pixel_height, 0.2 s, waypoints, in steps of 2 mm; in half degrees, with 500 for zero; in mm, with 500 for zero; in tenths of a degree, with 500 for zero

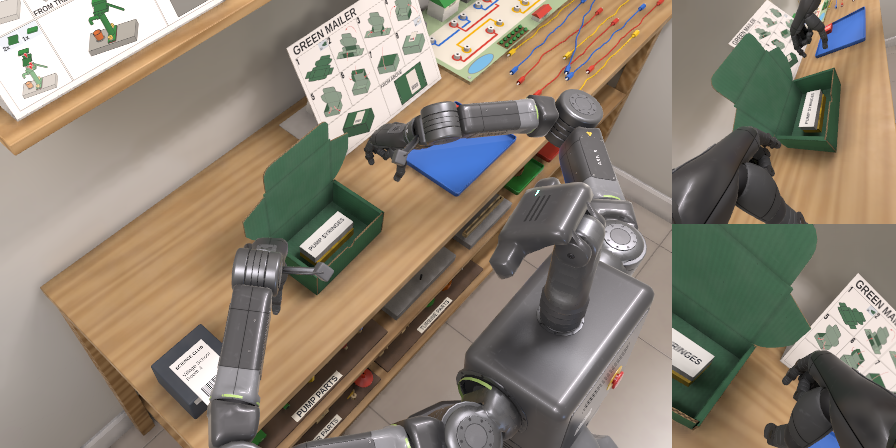R 125 1088 953, -1 100 0, -76 -1 65, 36, tips 15 12 124, 15 82 126, 6 44 74, -10 40 66, -21 39 60. L -89 1056 645, 0 100 0, -1 0 -100, 72, tips 15 12 123, 15 -106 124, 6 -43 74, -10 -40 66, -22 -39 59. Base. Camera 2018, 1 81 59, 100 -2 0

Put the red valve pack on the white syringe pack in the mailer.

R401149464500500500501t500500500i500500500m500500500r500500500l500500500 L277279481500500500499t500500500i500500500m500500500r500500500l500500500 B500500500
